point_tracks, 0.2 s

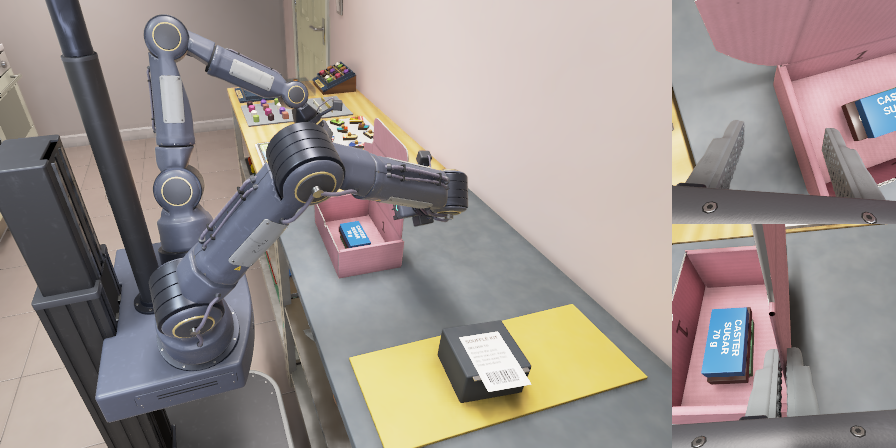R 153 -31 1023, -23 11 97, 95 -17 25, 4. L 6 -156 1213, 52 77 38, -12 50 -86, 60. Base. Camera 708, 0 -83 -56
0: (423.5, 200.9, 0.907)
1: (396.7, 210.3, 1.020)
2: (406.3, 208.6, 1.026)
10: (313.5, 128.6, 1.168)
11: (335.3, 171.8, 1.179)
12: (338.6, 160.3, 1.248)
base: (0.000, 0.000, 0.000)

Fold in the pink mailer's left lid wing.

0: (423.4, 201.2, 0.907)
1: (397.5, 210.4, 1.020)
2: (405.5, 208.9, 1.025)
10: (312.2, 121.8, 1.205)
11: (330.8, 164.4, 1.202)
12: (340.1, 154.4, 1.268)
